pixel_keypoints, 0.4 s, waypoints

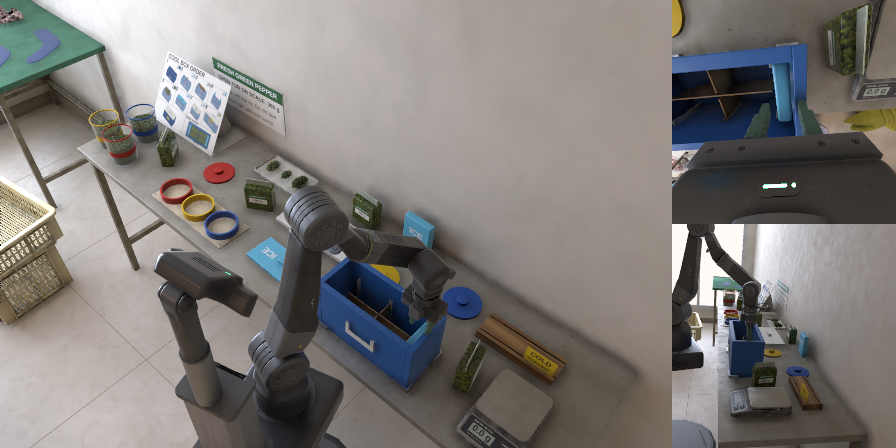R 225 267 1504, 1 70 72, 73 48 -48, 40. Base. Camera 2261, 0 -70 -71

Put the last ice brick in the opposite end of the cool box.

R588574518569606518598626515 B500500500
